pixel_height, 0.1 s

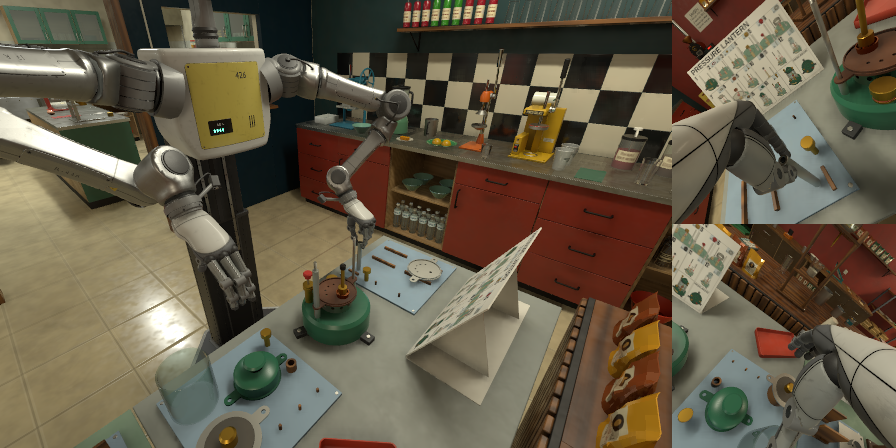R -216 397 487, 0 100 0, 75 0 -66, 104, tips 7 -23 126, 23 126 127, 6 120 128, -11 125 123. L 80 579 911, 3 100 -3, -75 4 67, 4, tips 16 -36 134, 17 -63 136, 7 -48 68, -11 -46 61. Base. Camera 700, 0 48 88, 100 0 0

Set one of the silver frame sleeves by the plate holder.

R225281303500500500478t501512506i493487507m500431466r499425474 L359243121500500500496t501493498i501508498m500500500r500500500 B500500500
